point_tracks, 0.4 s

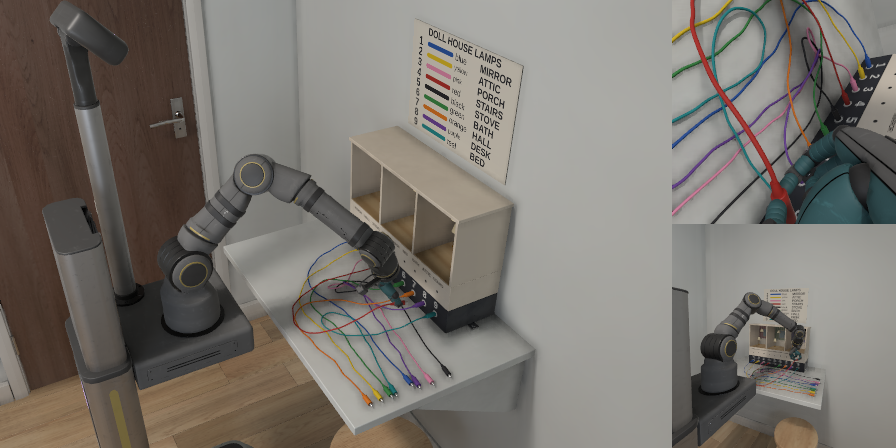R 151 197 1654, 51 82 27, -22 -18 96, 2, tips 15 29 90, 15 48 91, 5 38 53. Base. Camera 1189, 0 -84 -54
0: (373.0, 264.7, 1.622)
1: (398.8, 305.8, 1.644)
2: (396.0, 303.2, 1.665)
3: (0.015, 0.029, 0.090)
4: (0.015, 0.048, 0.091)
5: (0.005, 0.038, 0.053)
base: (0.000, 0.000, 0.000)

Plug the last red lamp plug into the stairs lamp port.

0: (392.5, 260.1, 1.673)
1: (418.4, 297.9, 1.702)
2: (414.3, 296.4, 1.720)
3: (0.017, 0.043, 0.082)
4: (0.019, 0.035, 0.083)
5: (0.005, 0.037, 0.053)
